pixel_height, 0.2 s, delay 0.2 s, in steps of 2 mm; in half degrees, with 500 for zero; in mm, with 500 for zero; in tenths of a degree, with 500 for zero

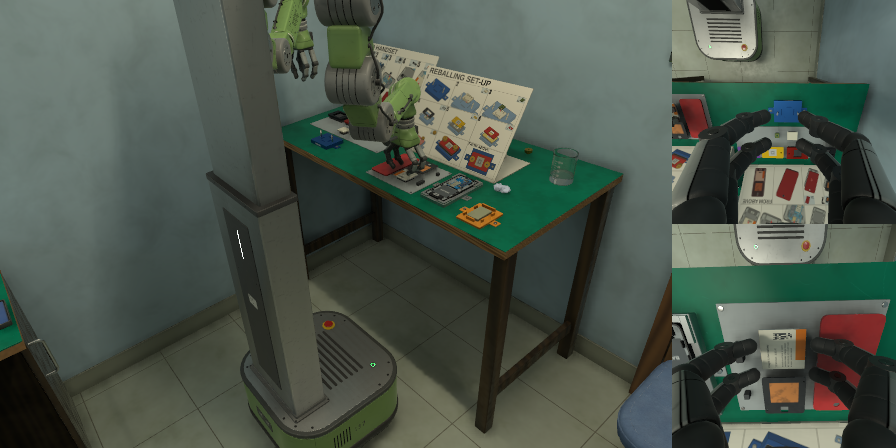R 165 748 1457, 0 100 0, -61 1 79, 54, tips 18 -35 135, 18 35 135, -18 35 135, -18 -35 135. L -150 499 1738, 1 100 0, -60 1 80, 29, tips 18 23 146, 18 -23 146, -18 -22 146, -18 23 146. Base. Camera 1585, -4 54 84, 100 8 0

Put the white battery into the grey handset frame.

R404169417500500500501t500499500i500500500m500500500r500500500 L303074543500500500501t500501500i500500500m500500500r500500500 B500500500
